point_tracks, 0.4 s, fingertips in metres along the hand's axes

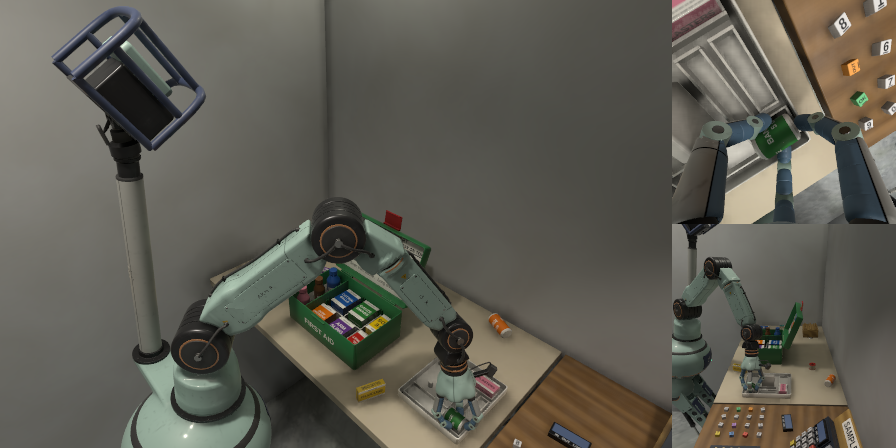R 290 463 1028, 17 93 33, -31 37 -88, 33, tips 0 -25 146, 19 11 145, -23 14 147. Base. Camera 962, -1 -86 -51
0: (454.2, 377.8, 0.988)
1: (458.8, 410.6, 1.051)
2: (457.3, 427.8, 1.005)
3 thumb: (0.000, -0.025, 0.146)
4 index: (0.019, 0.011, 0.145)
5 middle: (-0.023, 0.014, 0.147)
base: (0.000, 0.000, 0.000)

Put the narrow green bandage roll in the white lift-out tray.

0: (454.2, 378.2, 0.989)
1: (458.6, 413.3, 1.045)
2: (457.6, 425.6, 1.012)
3 thumb: (0.000, -0.017, 0.144)
4 index: (0.017, 0.010, 0.144)
5 middle: (-0.017, 0.006, 0.143)
